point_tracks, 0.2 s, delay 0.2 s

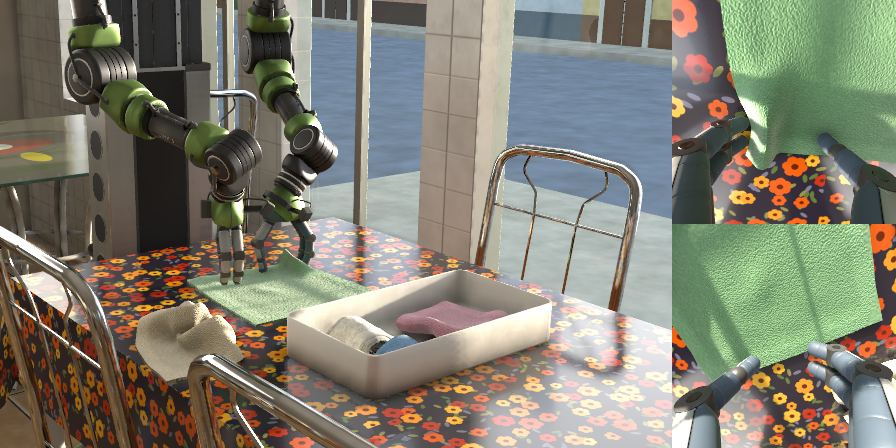R -197 84 1786, -2 97 26, 28 26 -93, 51, tips 0 -35 145, 12 34 146, -12 33 146. L -107 76 1983, -2 97 25, -83 13 -55, 75, tips 0 46 146, 12 -46 148, -12 -47 148. Base. Camera 1391, 2 -96 -26
0: (225.6, 205.1, 1.755)
1: (222.9, 263.5, 1.819)
2: (229.8, 275.3, 1.753)
3: (0.000, -0.035, 0.145)
4: (0.012, 0.034, 0.146)
5: (-0.012, 0.033, 0.146)
10: (282.2, 202.6, 1.952)
11: (261.3, 264.1, 1.957)
12: (301.8, 257.1, 2.009)
13: (0.000, 0.046, 0.146)
14: (0.012, -0.046, 0.148)
15: (-0.012, -0.047, 0.148)
base: (0.000, 0.000, 0.000)

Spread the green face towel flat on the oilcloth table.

0: (225.8, 205.2, 1.755)
1: (223.0, 263.5, 1.819)
2: (230.0, 275.4, 1.753)
3: (0.000, -0.036, 0.145)
5: (-0.012, 0.034, 0.146)
10: (282.0, 203.7, 1.953)
11: (263.8, 264.8, 1.961)
12: (299.8, 258.2, 2.007)
13: (0.000, 0.041, 0.145)
14: (0.012, -0.041, 0.147)
15: (-0.012, -0.041, 0.147)
